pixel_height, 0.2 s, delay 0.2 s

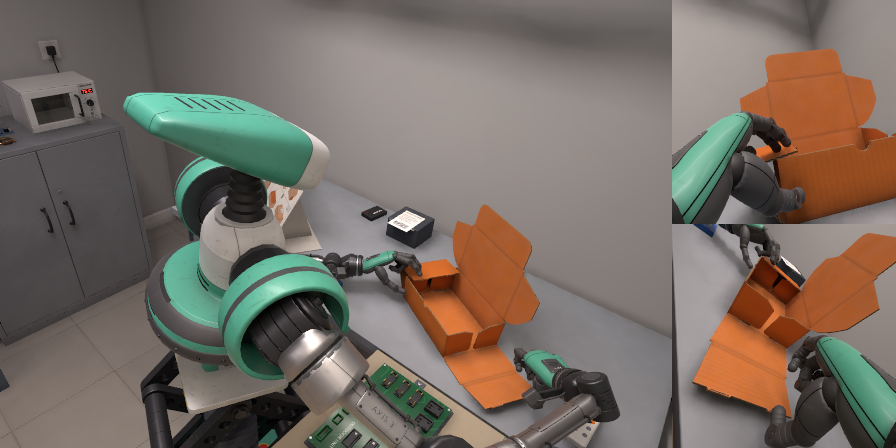R 450 785 620, 0 97 25, -13 -25 96, 28, tips 16 17 107, 16 77 107, 6 44 74, -10 40 66, -22 39 60. L 246 774 941, 81 49 -33, -58 76 -29, 53, tips 15 -13 125, 24 -80 126, 6 -81 125, -11 -40 66, -21 -39 60. Base. Camera 843, 3 54 84, 100 -5 0

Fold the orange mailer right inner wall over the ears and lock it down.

R517397008499504499500t500499500i500500500m500500501r500500500l500500500 L408285052498501505485t500500500i500500500m498528492r500499501l500500500 B500500500
